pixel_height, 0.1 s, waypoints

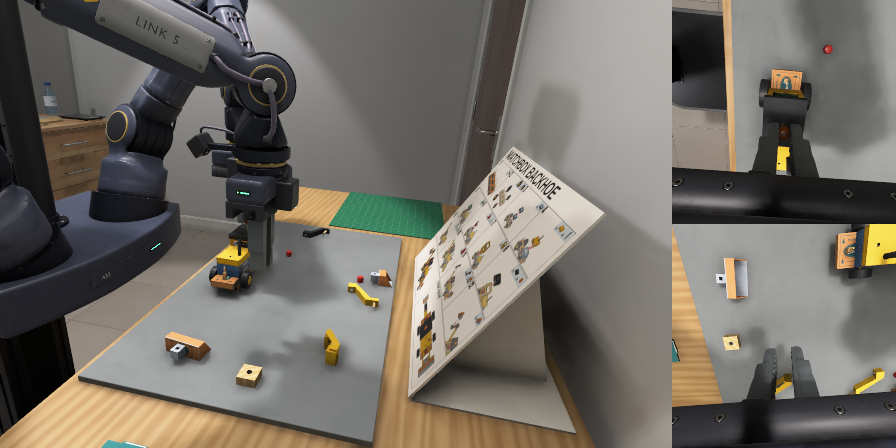R -85 239 493, 0 100 0, 20 0 98, 14. L -144 252 691, 0 100 0, 98 0 -21, 11. Base. Camera 369, 2 35 94, 100 -7 0

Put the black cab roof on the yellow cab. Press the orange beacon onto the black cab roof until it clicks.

R261258130 L246219109500500500489 B500499500
